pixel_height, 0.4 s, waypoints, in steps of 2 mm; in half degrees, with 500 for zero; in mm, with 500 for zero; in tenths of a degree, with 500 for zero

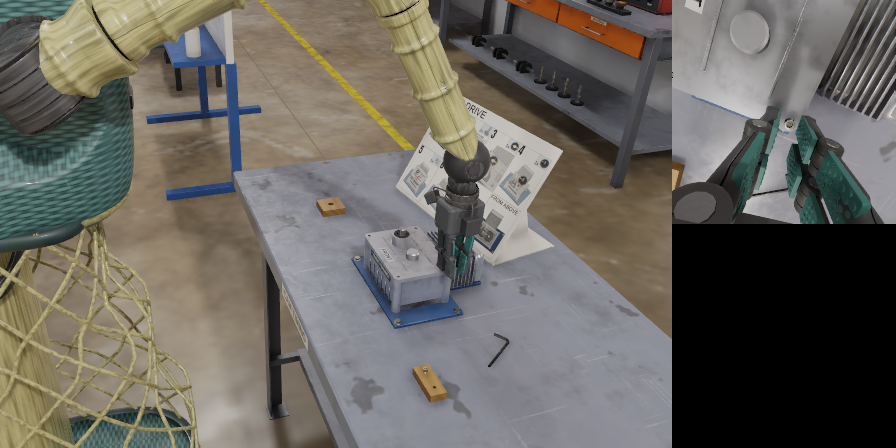R 257 780 1146, 0 100 0, 91 0 42, 19. Base. Camera 1757, 1 52 86, 100 -3 0

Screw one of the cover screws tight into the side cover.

R454260488500397500500 B500500500
